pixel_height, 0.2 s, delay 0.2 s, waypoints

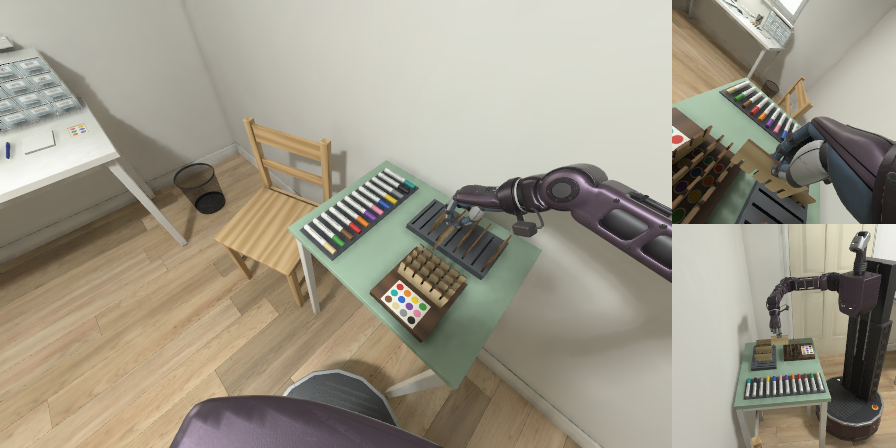R 260 416 329, -7 100 3, -68 -7 73, 0, tips 13 33 104, 20 45 105, 5 45 105, -8 35 48, -18 34 43. Base. Camera 570, 0 79 61, 100 0 0

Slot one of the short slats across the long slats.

R463247157500498501500t502513495i498494497m500494497l500500500 B500500501
